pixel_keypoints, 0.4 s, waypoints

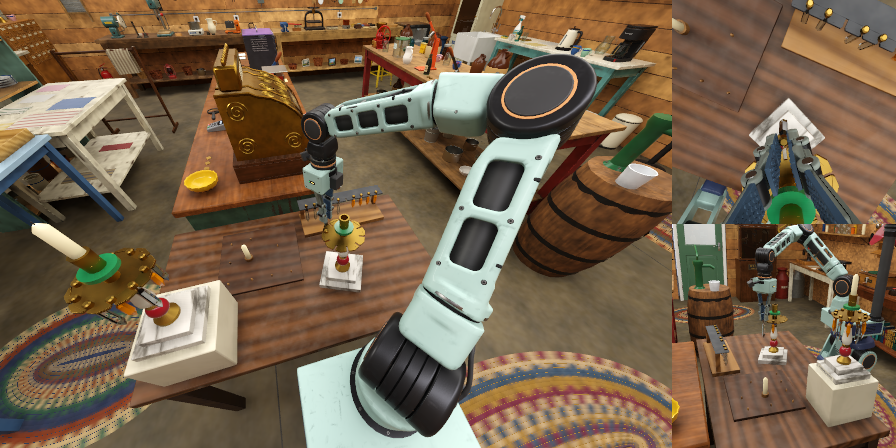R -32 -29 691, 0 67 74, 58 -60 55, 11. Base. Camera 1523, 0 -67 -74

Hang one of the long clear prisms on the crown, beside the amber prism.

R490441489489491494494484487
